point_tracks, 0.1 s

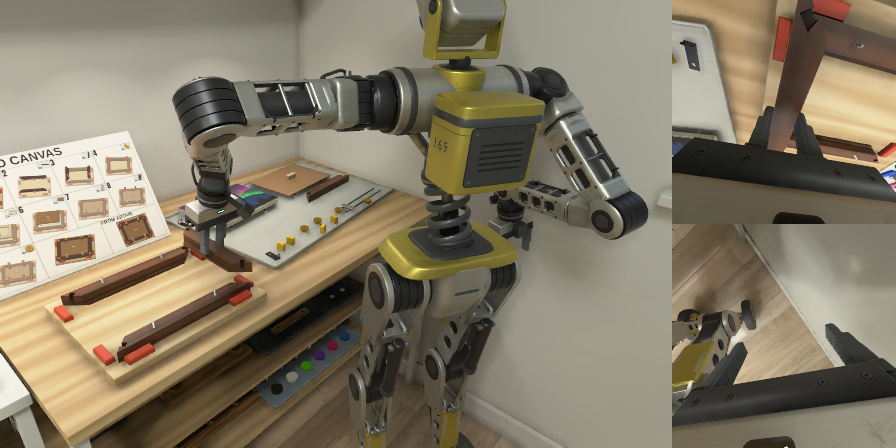R 483 83 1294, 16 85 50, 88 -35 31, 110. L -280 49 1050, -17 82 55, -65 33 -69, 30. Base. Camera 637, 4 -89 -46
0: (509.4, 215.7, 1.234)
1: (489.9, 261.3, 1.274)
2: (525.7, 244.1, 1.314)
10: (212.8, 199.8, 0.983)
11: (202.1, 248.5, 1.033)
12: (220.3, 240.6, 1.067)
base: (0.000, 0.000, 0.000)

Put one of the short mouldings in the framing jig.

0: (509.4, 215.7, 1.234)
1: (489.8, 261.2, 1.274)
2: (525.6, 244.1, 1.314)
10: (212.5, 204.8, 0.995)
11: (207.0, 250.1, 1.055)
12: (214.5, 246.9, 1.069)
